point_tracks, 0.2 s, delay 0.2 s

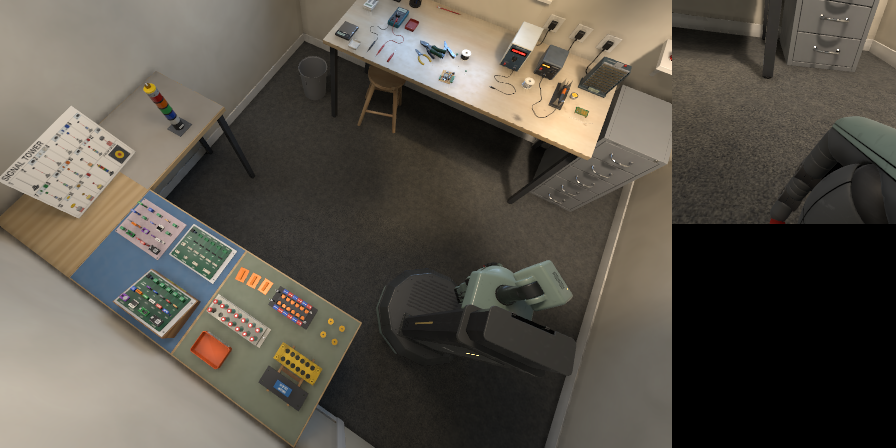R 1016 290 1950, -26 -3 97, 80 -56 20, 0, tips 20 41 149, 22 68 151, 8 53 80, -14 50 71. Base. Camera 2076, 0 -34 -94
0: (499.1, 269.0, 1.834)
1: (483.7, 266.7, 1.948)
2: (485.8, 264.9, 1.952)
3: (0.020, 0.041, 0.149)
4: (0.022, 0.068, 0.151)
5: (0.008, 0.053, 0.080)
6: (-0.014, 0.050, 0.071)
base: (0.000, 0.000, 0.000)

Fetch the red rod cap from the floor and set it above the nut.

0: (502.4, 267.9, 1.798)
1: (486.5, 265.5, 1.912)
2: (488.7, 263.8, 1.916)
3: (0.021, 0.046, 0.147)
4: (0.022, 0.063, 0.149)
